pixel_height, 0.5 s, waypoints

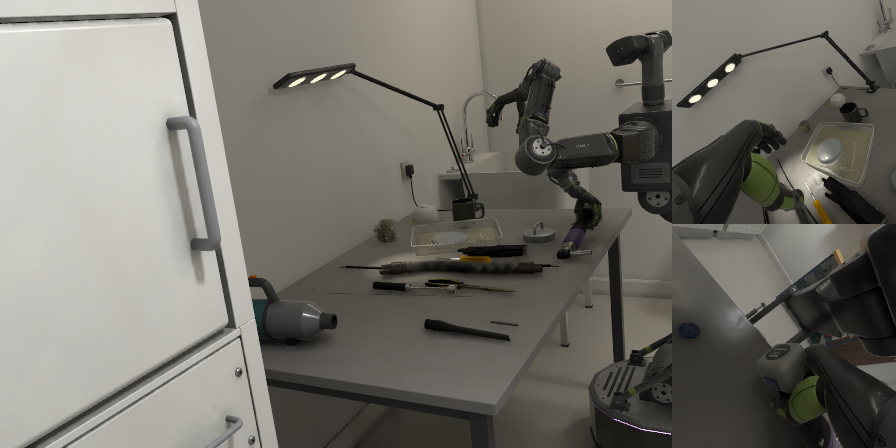R 771 670 2273, -19 96 -19, 88 8 -46, 14, tips 15 28 124, 21 60 125, 5 54 123, -11 63 121, -27 68 108. L 505 281 2176, -19 96 22, 65 29 -70, 70, tips 15 -4 124, 21 -89 125, 4 -90 125, -12 -90 122, -28 -92 108. Base. Camera 713, -3 23 97, 99 14 0

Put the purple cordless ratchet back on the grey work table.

R587229029493499505486t495514496i500496500m500498499r499498500l501496499 L506125433500500500500 B500500500
